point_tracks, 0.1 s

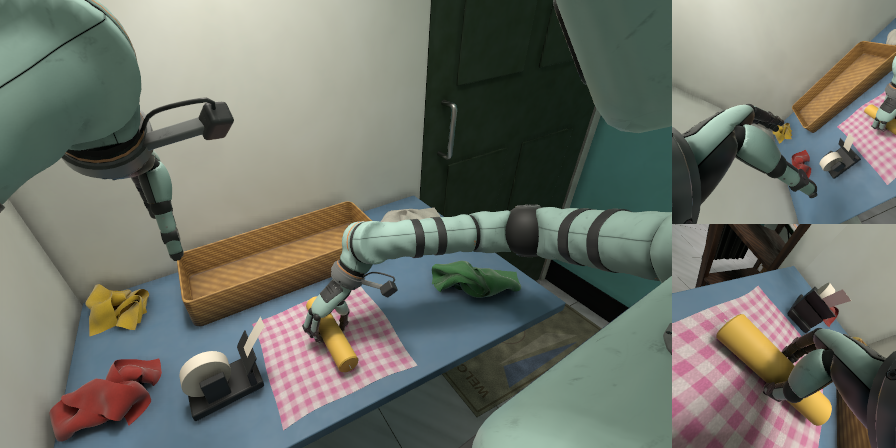R -11 214 700, 8 83 55, -91 29 -30, 35, tips 13 15 104, 17 63 105, 3 63 105. L -181 3 380, 8 83 56, 50 45 -74, 81, tips 13 10 103, 18 -89 104, 3 -90 105. Base. Camera 1370, -8 -83 -56
0: (323.2, 286.6, 0.633)
1: (341.8, 325.4, 0.708)
2: (316.6, 336.1, 0.691)
3: (0.013, 0.015, 0.104)
4: (0.017, 0.063, 0.105)
5: (0.003, 0.063, 0.105)
10: (119.5, 114.9, 0.313)
11: (174.1, 249.6, 0.343)
12: (160.7, 206.5, 0.417)
13: (0.013, 0.010, 0.103)
14: (0.018, -0.089, 0.104)
15: (0.003, -0.090, 0.105)
base: (0.000, 0.000, 0.000)

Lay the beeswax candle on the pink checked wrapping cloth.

0: (323.0, 287.1, 0.634)
1: (338.2, 327.2, 0.706)
2: (319.8, 335.0, 0.694)
3: (0.013, 0.030, 0.101)
4: (0.017, 0.052, 0.103)
5: (0.003, 0.058, 0.104)
10: (119.6, 114.8, 0.313)
11: (174.2, 249.6, 0.343)
12: (160.8, 206.4, 0.417)
